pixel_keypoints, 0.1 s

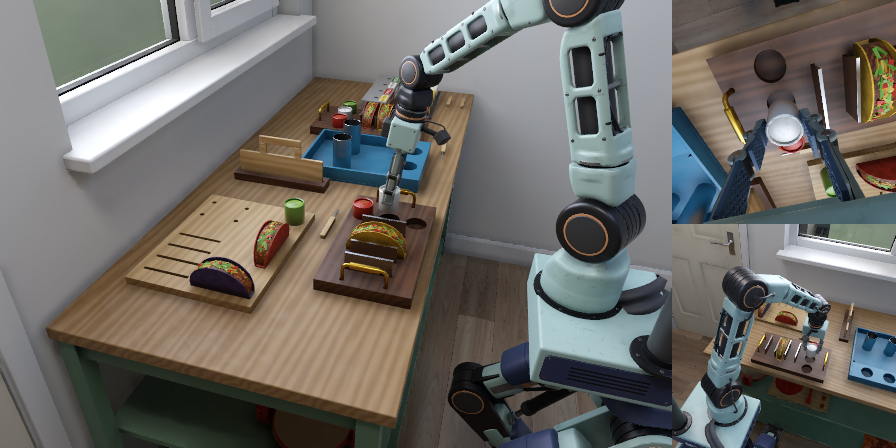R 127 -78 1233, -15 81 57, -29 51 -81, 47. Base. Camera 707, 2 -84 -54

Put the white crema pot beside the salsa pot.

R567390509558450506553468511 B500500500
